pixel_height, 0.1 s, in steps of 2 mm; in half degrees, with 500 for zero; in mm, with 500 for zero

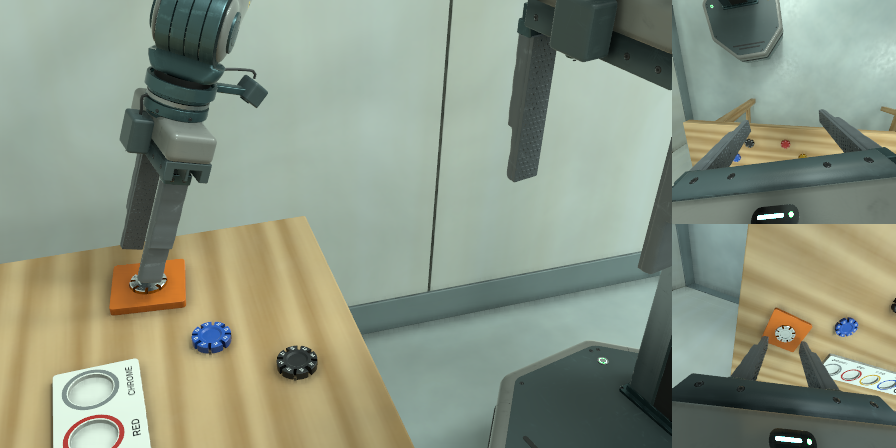R -212 479 673, -30 94 -16, 47 0 -88, 58. L 181 296 477, 0 100 0, 47 0 -88, 128. Camera 1347, 0 55 84, 100 1 0

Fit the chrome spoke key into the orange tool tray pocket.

R134212460500500500500 L585203526500500500500
